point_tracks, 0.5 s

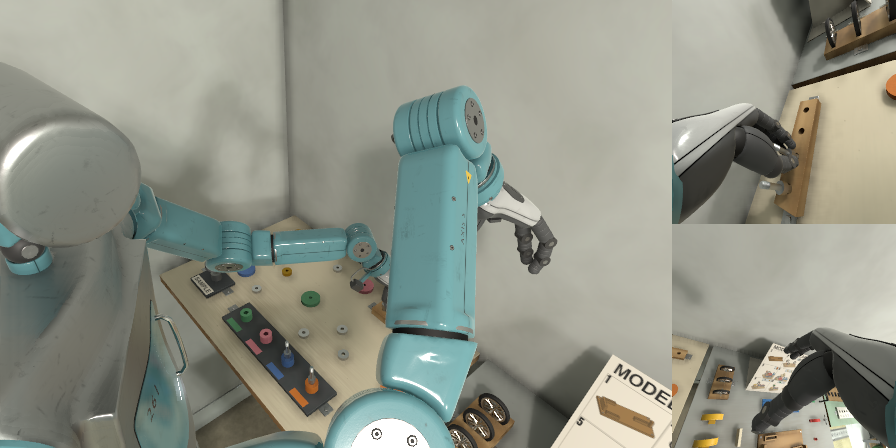R 189 51 580, -3 81 59, 98 -10 19, 96, tips 15 -12 123, 21 106 124, 4 106 125. L 149 214 1119, -3 81 58, -100 -7 4, 10, tips 15 -34 124, 24 -58 126, 6 -61 125. Base. Camera 1670, 3 -81 -59
0: (511.6, 180.4, 0.510)
1: (443.7, 269.3, 0.569)
2: (528.8, 258.3, 0.591)
3: (0.015, -0.012, 0.123)
4: (0.021, 0.106, 0.124)
5: (0.004, 0.106, 0.125)
10: (402.7, 274.8, 1.049)
11: (390.7, 311.7, 1.119)
12: (403.3, 312.6, 1.118)
13: (0.015, -0.034, 0.124)
14: (0.024, -0.058, 0.126)
15: (0.006, -0.061, 0.125)
base: (0.000, 0.000, 0.000)

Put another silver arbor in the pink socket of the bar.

0: (511.6, 180.3, 0.510)
1: (443.7, 269.2, 0.569)
2: (528.8, 258.2, 0.591)
10: (380.3, 265.7, 1.019)
11: (371.5, 304.3, 1.090)
12: (380.1, 304.9, 1.089)
13: (0.016, -0.043, 0.122)
14: (0.024, -0.056, 0.124)
15: (0.006, -0.057, 0.124)
